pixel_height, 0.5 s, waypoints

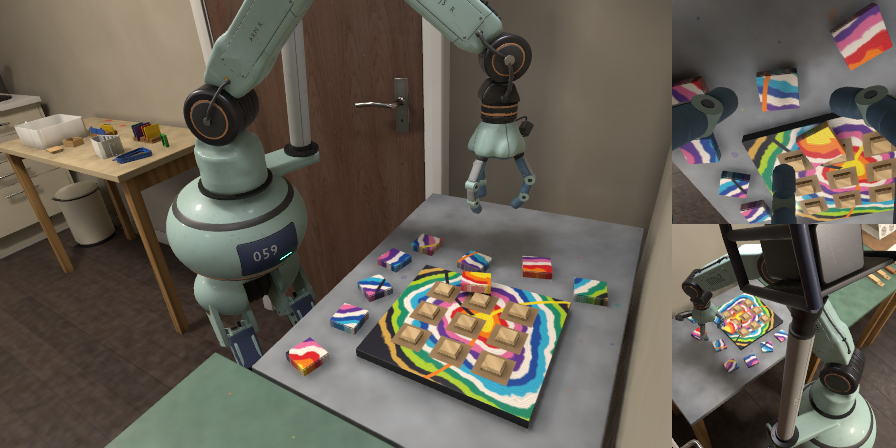R 250 388 750, -4 100 -5, 13 -4 -99, 68, tips 0 -42 147, 36 21 147, -36 21 147. Base. Camera 525, -5 48 88, 99 11 0

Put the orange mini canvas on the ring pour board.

R477248086491497510499t500500500i500500500m501500500 B500500500
